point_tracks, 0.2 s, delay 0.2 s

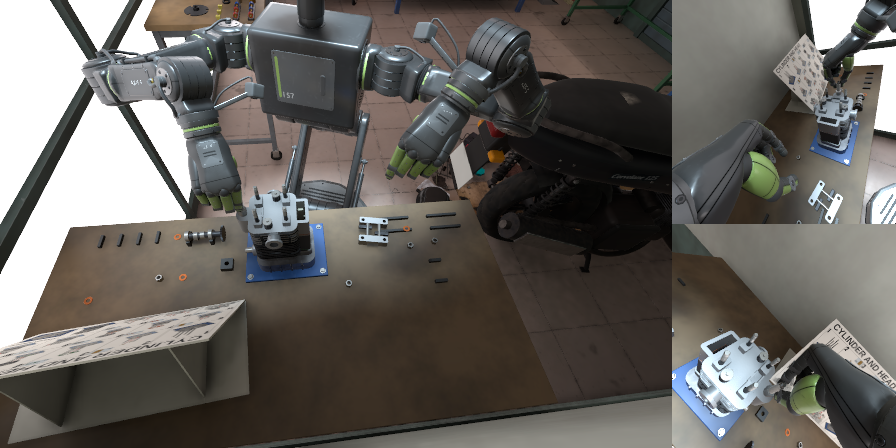R -192 -39 600, -4 56 83, 37 78 -51, 0, tips 13 38 125, 16 54 125, 6 45 70, -10 42 62, -21 40 56. L 110 -105 564, -25 42 87, 56 -68 48, 17, tips 15 -24 125, 15 -69 125, 6 -43 75, -10 -40 66, -21 -39 60. Base. Camera 1498, 3 -55 -83
0: (218.8, 157.0, 0.500)
1: (234.3, 199.0, 0.605)
2: (236.4, 206.7, 0.595)
3: (0.013, 0.038, 0.125)
4: (0.016, 0.054, 0.125)
5: (0.006, 0.045, 0.070)
6: (-0.010, 0.042, 0.062)
7: (-0.021, 0.040, 0.056)
10: (430.3, 118.0, 0.459)
11: (400.7, 159.2, 0.573)
12: (391.2, 171.3, 0.555)
13: (0.015, -0.024, 0.125)
14: (0.015, -0.069, 0.125)
15: (0.006, -0.043, 0.075)
16: (-0.010, -0.040, 0.066)
17: (-0.021, -0.039, 0.060)
base: (0.000, 0.000, 0.000)

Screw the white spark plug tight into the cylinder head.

0: (220.6, 156.3, 0.501)
1: (235.6, 197.3, 0.606)
2: (238.4, 207.2, 0.593)
3: (0.015, 0.032, 0.124)
4: (0.015, 0.060, 0.125)
5: (0.007, 0.045, 0.069)
7: (-0.021, 0.040, 0.055)
10: (431.0, 117.8, 0.460)
11: (401.2, 159.1, 0.574)
12: (391.7, 171.1, 0.556)
13: (0.014, -0.025, 0.124)
17: (-0.022, -0.039, 0.059)
